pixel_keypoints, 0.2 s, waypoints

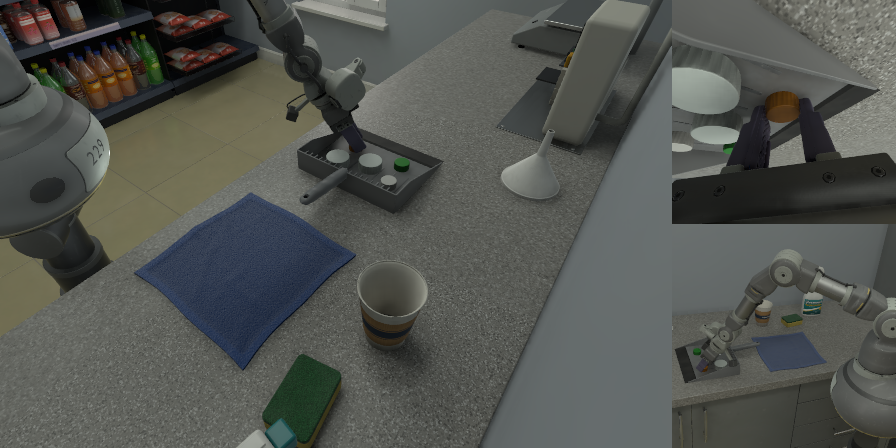R 47 -189 909, 50 56 66, -14 -70 70, 32. Camera 1440, 0 -71 -70

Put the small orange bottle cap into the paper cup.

R488291459518364464515347460
